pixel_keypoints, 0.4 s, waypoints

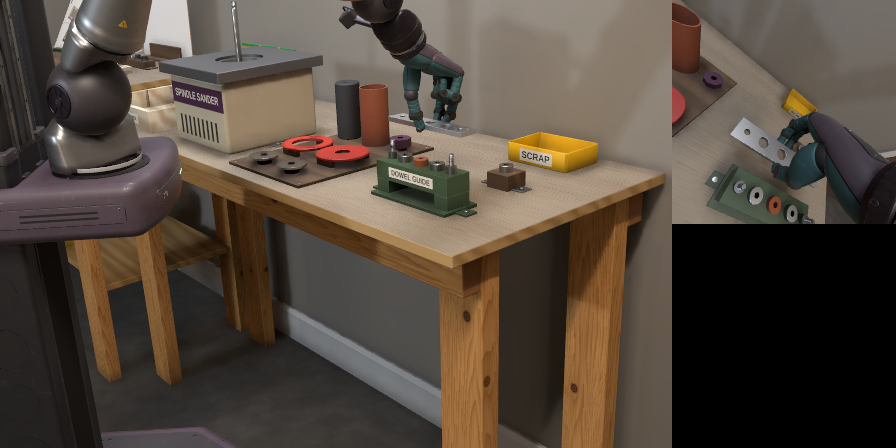R 151 -166 1320, 6 94 34, 79 -26 56, 29, tips 15 27 124, 24 70 125, 6 70 125, -10 43 56, -22 42 51. Base. Camera 421, -6 -94 -34

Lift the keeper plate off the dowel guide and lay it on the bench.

R595287547590395549605389542t502520494i499491498m500490497r500499500l501499500 B500500500
